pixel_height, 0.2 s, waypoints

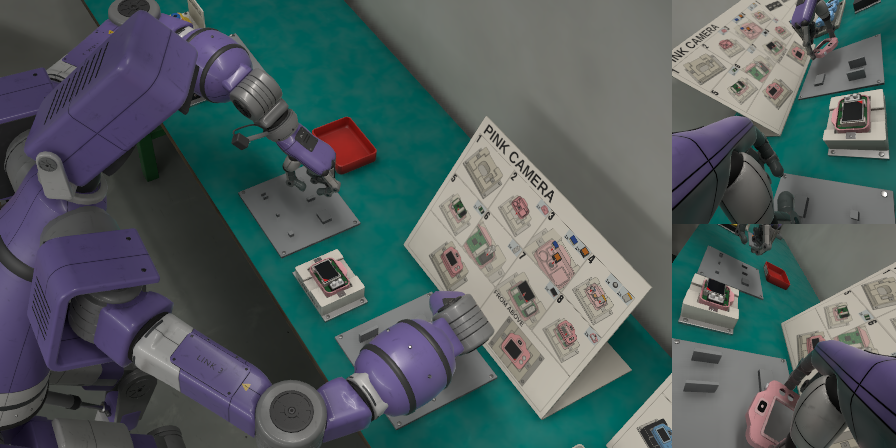R 176 1368 904, 0 100 0, 3 0 100, 45, tips 15 6 125, 15 88 126, 6 44 63, -10 42 56. L -38 1344 1209, 0 100 0, -94 0 34, 9, tips 18 -30 106, 18 -65 108, 6 -43 74, -10 -40 66. Base. Camera 1437, 0 76 64, 100 0 0

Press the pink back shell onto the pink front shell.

R431332074501519500484t501518499i501483499m500500500r500500500 L311190093500501500499t500500500i500500500m500500500r500500500 B500500500
